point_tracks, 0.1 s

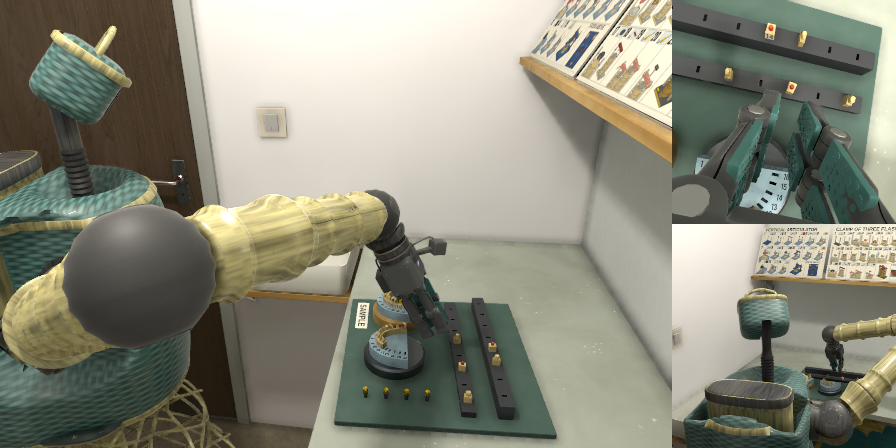R 175 177 884, 48 83 27, -18 40 -90, 19. Base. Camera 646, -4 -91 -40
0: (401.7, 267.1, 0.852)
1: (431.2, 314.5, 0.902)
2: (431.1, 326.9, 0.867)
base: (0.000, 0.000, 0.000)

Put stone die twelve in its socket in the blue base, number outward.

0: (416.7, 272.6, 0.833)
1: (440.4, 314.2, 0.901)
2: (448.0, 326.7, 0.866)
